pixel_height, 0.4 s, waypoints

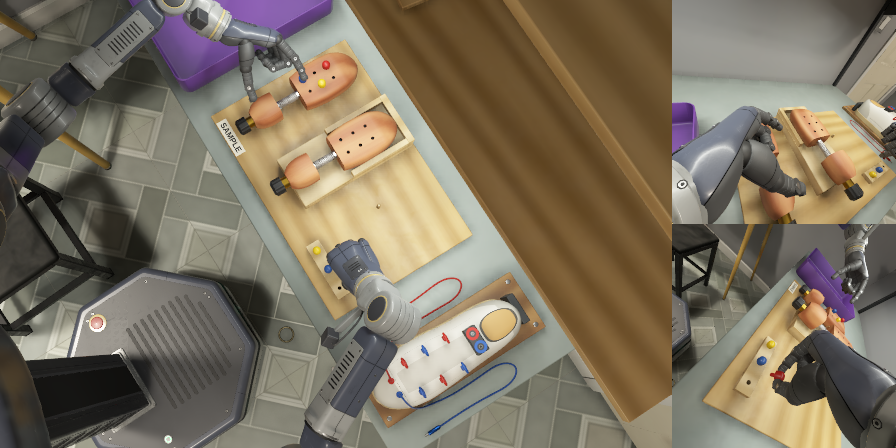R 33 1257 125, 5 100 5, -56 -1 83, 3, tips 15 34 124, 16 58 125, 7 45 63, -10 43 56, -22 42 51. L -95 1193 460, 33 58 -75, -92 1 -40, 59, tips 15 4 125, 15 -97 125, 6 -44 74, -10 -40 66, -21 -39 60. Base. Camera 1329, 1 99 16, 100 -1 0

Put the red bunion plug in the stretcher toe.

R356187113527492466497t503524491i505476490m500500500r500500500l500500500 L276083136500500500499t500499500i500500500m500500500r500500500l500500500 B500500500
